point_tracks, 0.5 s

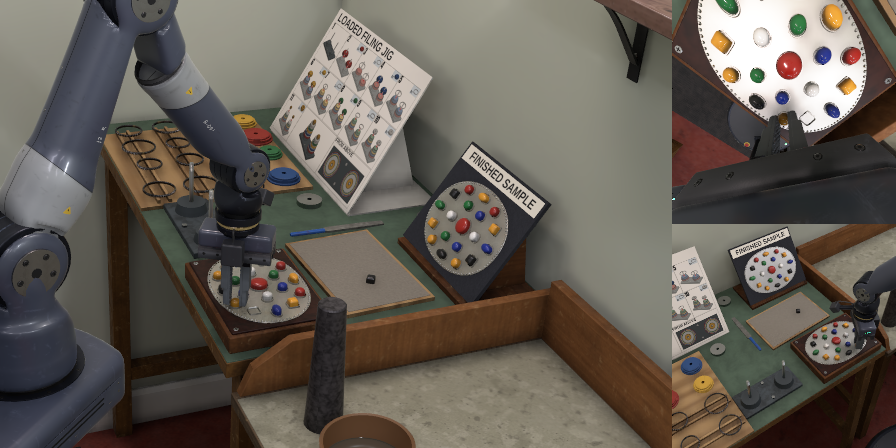R -155 111 1733, -7 88 47, 99 12 -7, 14. Camera 972, 7 -88 -47
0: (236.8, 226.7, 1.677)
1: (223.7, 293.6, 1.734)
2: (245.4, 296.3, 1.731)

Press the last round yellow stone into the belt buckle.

0: (236.9, 227.5, 1.678)
1: (219.0, 293.9, 1.735)
2: (250.3, 297.7, 1.732)
